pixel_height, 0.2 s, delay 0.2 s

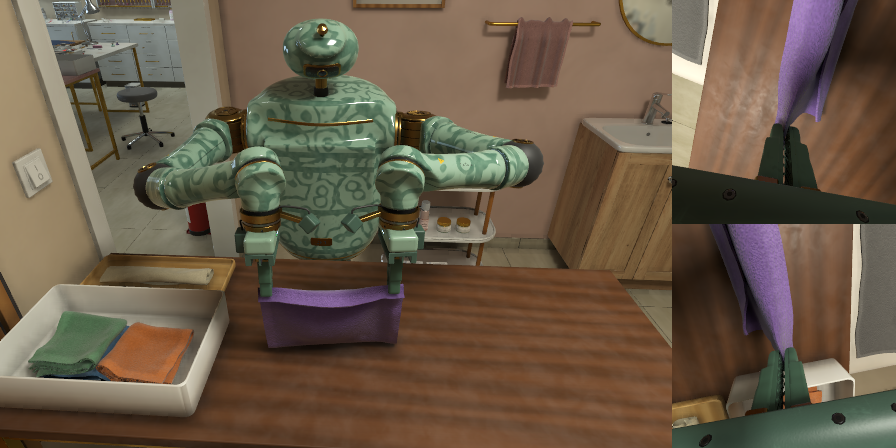R -125 499 614, 0 99 -14, 4 -14 -99, 4. L 103 501 623, -1 99 -14, -7 14 99, 4. Base. Camera 686, 0 51 86, 100 0 0

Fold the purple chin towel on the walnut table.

R255266254495508499497 L393269253493509498498 B500500500
